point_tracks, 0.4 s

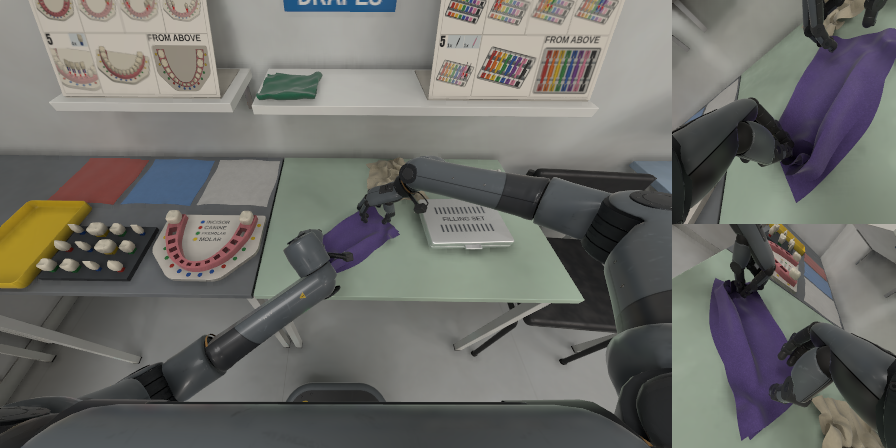R 120 -16 753, 1 62 79, -97 -19 16, 40, tips 17 18 123, 26 75 125, 6 75 125, -13 40 67. L -54 94 712, 1 62 79, 12 78 -61, 0, tips 16 -42 124, 24 -51 125, 6 -47 125, -14 -43 56. Base. Head 0 52. Camera 1421, 0 -61 -79
0: (379.4, 189.6, 0.659)
1: (383.9, 219.7, 0.749)
2: (364.6, 216.0, 0.758)
3: (0.017, 0.018, 0.123)
4: (0.026, 0.075, 0.125)
5: (0.006, 0.075, 0.125)
6: (-0.013, 0.040, 0.067)
10: (312.9, 230.8, 0.617)
11: (316.5, 258.3, 0.705)
12: (316.0, 252.3, 0.718)
13: (0.016, -0.042, 0.124)
14: (0.024, -0.051, 0.125)
15: (0.006, -0.047, 0.125)
16: (-0.014, -0.043, 0.056)
base: (0.000, 0.000, 0.000)
head: (0.001, 0.909)

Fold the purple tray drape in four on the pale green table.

0: (365.0, 190.0, 0.669)
1: (371.1, 219.5, 0.759)
2: (352.1, 215.9, 0.769)
3: (0.017, 0.018, 0.124)
4: (0.026, 0.074, 0.125)
10: (312.8, 230.8, 0.617)
11: (316.5, 258.3, 0.705)
12: (316.1, 252.3, 0.718)
13: (0.018, -0.059, 0.117)
14: (0.023, -0.041, 0.121)
15: (0.006, -0.039, 0.121)
16: (-0.013, -0.042, 0.057)
